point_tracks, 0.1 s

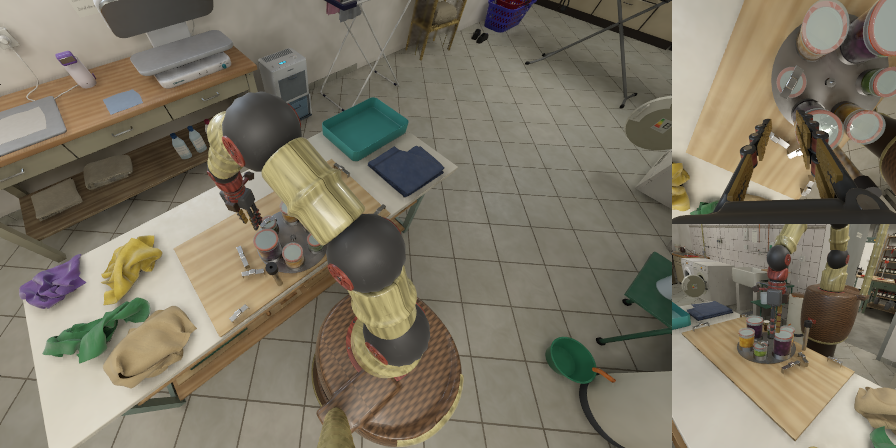R -317 -11 973, 0 52 86, 95 28 -17, 40. Camera 1003, 0 -52 -85
0: (239.7, 200.9, 0.870)
1: (242.6, 217.7, 0.978)
2: (257.0, 222.2, 0.968)

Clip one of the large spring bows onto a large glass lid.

0: (236.3, 204.2, 0.864)
1: (238.8, 221.9, 0.969)
2: (254.3, 224.5, 0.964)
